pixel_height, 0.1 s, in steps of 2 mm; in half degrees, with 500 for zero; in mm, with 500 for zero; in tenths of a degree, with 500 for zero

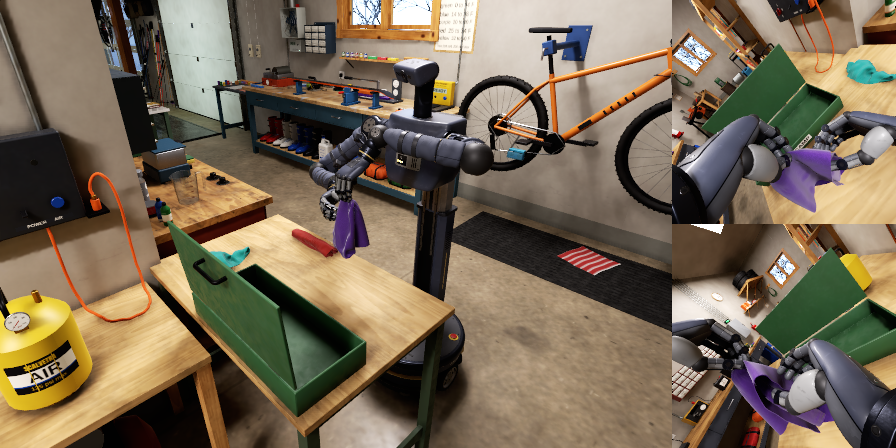R 1 608 1278, 51 9 -86, -86 0 -51, 21, tips 15 29 124, 21 65 125, 4 65 125, -13 65 122, -28 67 109. L 20 543 1233, -5 100 -2, 88 6 46, 0, tips 16 -47 121, 22 -59 125, 4 -56 124, -13 -53 122, -28 -55 109. Base. Camera 926, -1 46 89, 100 2 0

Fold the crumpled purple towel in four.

R339207159500500500491t500504500i500495500m500497500r500495500l500494500 L345195191t503481490i498516494m501506497r500500500l500500500 B500500500
